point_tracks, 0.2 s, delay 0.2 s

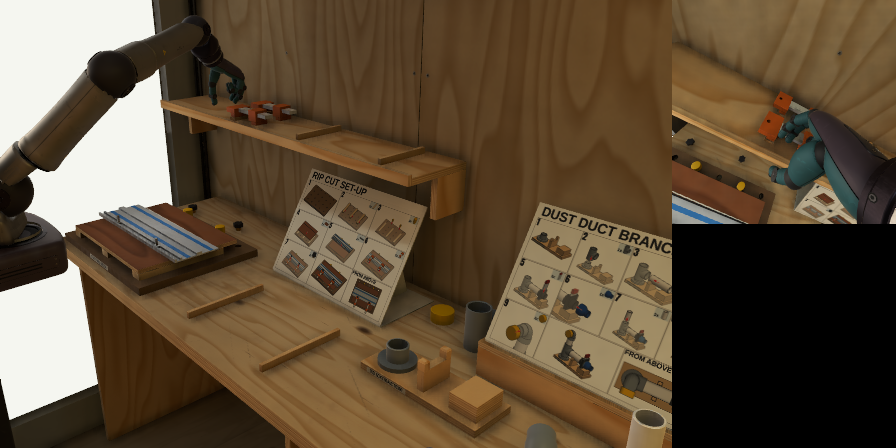R -312 -350 1880, -16 83 53, 75 -25 61, 46, tips 15 16 124, 24 77 125, 6 78 126, -10 40 66, -22 39 60. Base. Camera 811, -1 -93 -37
0: (226.5, 56.7, 1.816)
1: (213.4, 99.7, 1.860)
2: (233.5, 96.4, 1.900)
3: (0.015, 0.016, 0.124)
4: (0.024, 0.077, 0.125)
5: (0.006, 0.078, 0.126)
6: (-0.010, 0.040, 0.066)
7: (-0.022, 0.039, 0.060)
base: (0.000, 0.000, 0.000)

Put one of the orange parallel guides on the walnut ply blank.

0: (226.3, 56.5, 1.815)
1: (213.2, 99.5, 1.859)
2: (233.4, 96.2, 1.899)
4: (0.024, 0.078, 0.125)
5: (0.006, 0.077, 0.126)
6: (-0.011, 0.040, 0.066)
7: (-0.021, 0.039, 0.060)
base: (0.058, -0.014, 0.001)
